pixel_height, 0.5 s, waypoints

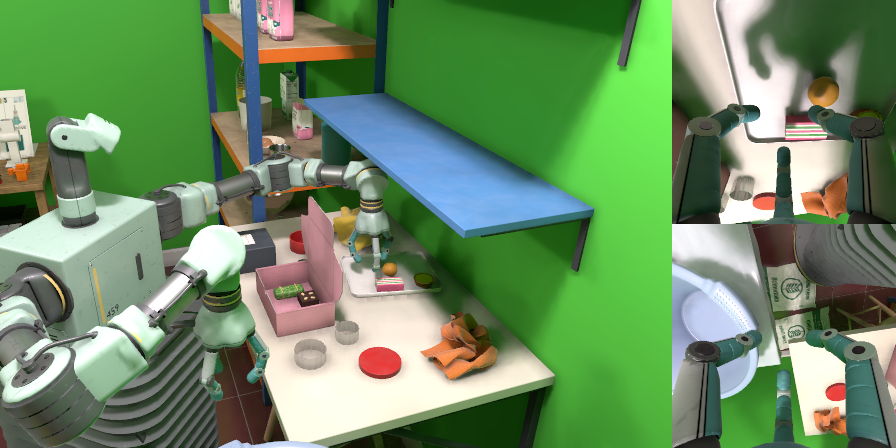R -169 655 743, 0 100 0, 34 0 94, 58, tips 0 -37 146, 32 18 147, -32 18 146. L 109 777 1349, 5 100 -5, 79 -1 61, 62, tips 0 39 146, 34 -19 146, -34 -20 147. Base. Camera 846, 1 44 90, 100 -1 0

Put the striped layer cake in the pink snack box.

R228376192500500500500t500499500i500500500m499500500 L388272047509505498501t500500500i500500500m500500500 B500501500
